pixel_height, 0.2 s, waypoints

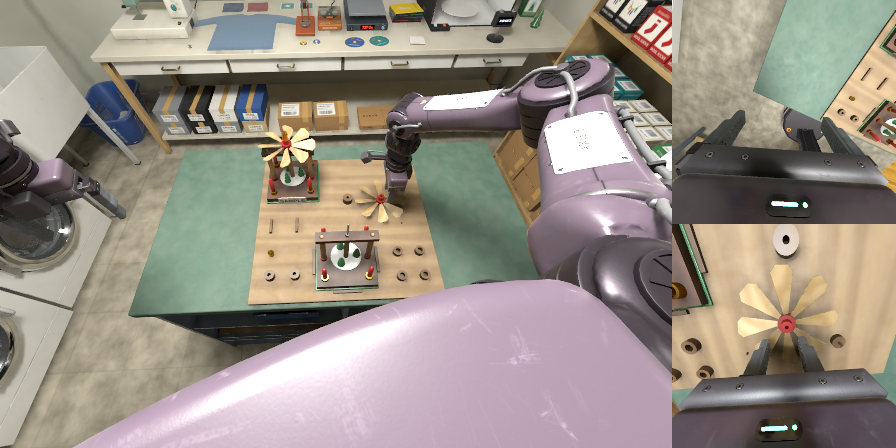R 167 663 517, 0 100 -1, -2 1 100, 40. L -457 412 253, 0 100 0, 92 0 39, 110. Base. Head -23 59. Camera 735, 0 86 52, 100 0 0

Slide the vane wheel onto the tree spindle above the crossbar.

R381190072 L081222323500500500500 B500500500 E501500
